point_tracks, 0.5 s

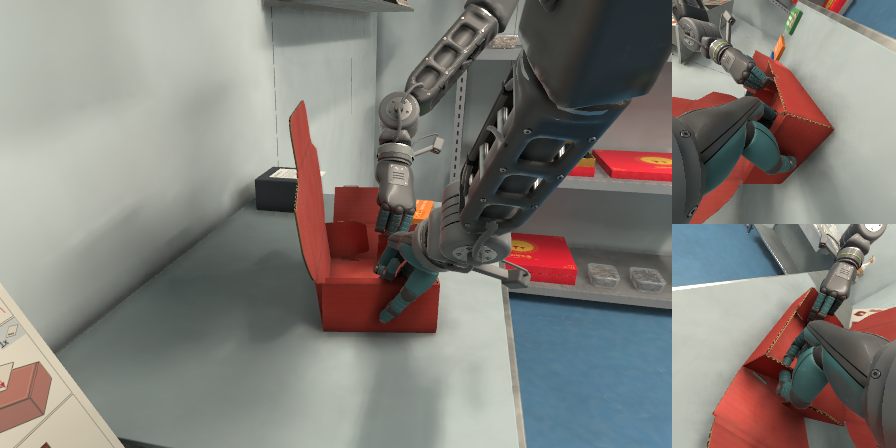R 95 34 911, -18 89 42, 5 43 -90, 0, tips 16 36 106, 20 50 107, 7 45 63, -10 43 56. L 70 109 719, -47 78 41, -4 45 -89, 32, tips 15 -25 125, 23 -74 125, 6 -71 124, -10 -43 56. Base. Camera 1254, 0 -94 -35
0: (406.1, 178.5, 0.861)
1: (388.7, 239.6, 0.920)
2: (390.3, 244.9, 0.902)
3: (0.016, 0.036, 0.106)
4: (0.020, 0.050, 0.107)
5: (0.007, 0.045, 0.063)
6: (-0.010, 0.043, 0.056)
10: (434.0, 235.4, 0.670)
11: (386.8, 313.9, 0.696)
12: (385.1, 291.8, 0.742)
13: (0.015, -0.025, 0.125)
14: (0.023, -0.074, 0.125)
15: (0.006, -0.071, 0.124)
16: (-0.010, -0.043, 0.056)
base: (0.000, 0.000, 0.000)

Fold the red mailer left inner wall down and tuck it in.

0: (406.1, 179.0, 0.860)
1: (388.4, 239.8, 0.920)
2: (390.0, 245.3, 0.902)
3: (0.021, 0.058, 0.092)
4: (0.025, 0.031, 0.091)
6: (-0.010, 0.042, 0.057)
10: (433.7, 238.4, 0.655)
11: (383.8, 308.0, 0.703)
12: (382.9, 289.6, 0.733)
13: (0.015, -0.033, 0.123)
14: (0.023, -0.071, 0.125)
15: (0.006, -0.069, 0.124)
16: (-0.010, -0.043, 0.057)
